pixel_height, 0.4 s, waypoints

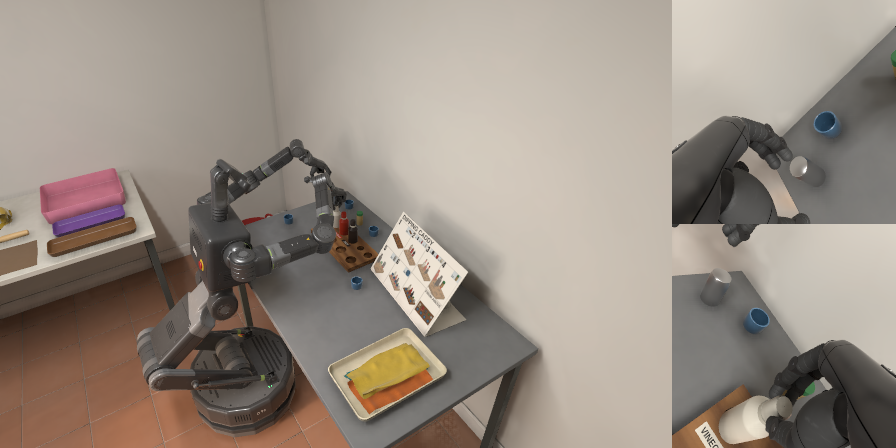R -29 1144 1748, 4 100 0, 58 -3 82, 14, tips 15 33 123, 25 62 125, 7 62 125, -10 43 56, -22 42 51. L -107 1114 1951, 1 100 0, -94 1 -34, 53, tips 15 -13 124, 24 -81 125, 6 -81 125, -10 -40 66, -21 -39 60. Base. Camera 1281, -1 58 81, 100 2 0

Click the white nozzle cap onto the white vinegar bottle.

R335205141499500500486t503532485i495481492m499484492r500500500l501499500 L320179167500500500501t500500500i500501500m500500500r500500500l500500500 B500500500
